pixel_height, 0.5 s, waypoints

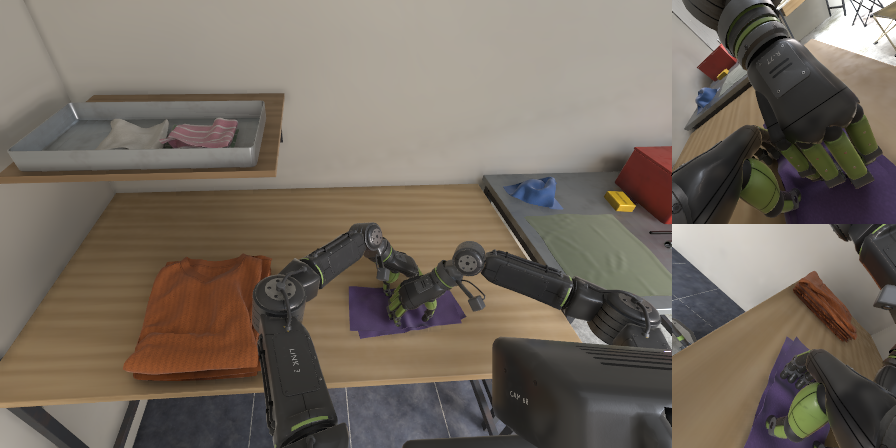R 201 762 533, 0 100 3, -99 0 -14, 55, tips 15 12 124, 21 81 125, 4 83 125, -13 80 122, -28 82 109. L 185 762 624, 1 100 -2, -99 1 -16, 52, tips 15 -15 124, 21 -81 125, 4 -83 124, -13 -80 121, -27 -81 109. Base. Camera 777, 1 65 76, 100 -1 0

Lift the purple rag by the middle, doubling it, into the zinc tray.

R410319011499500500478t500513499i500490500m500492500r500490500l500490500 L398291009499500501490t500495500i500505500m500507500r500507500l500507500 B500500500
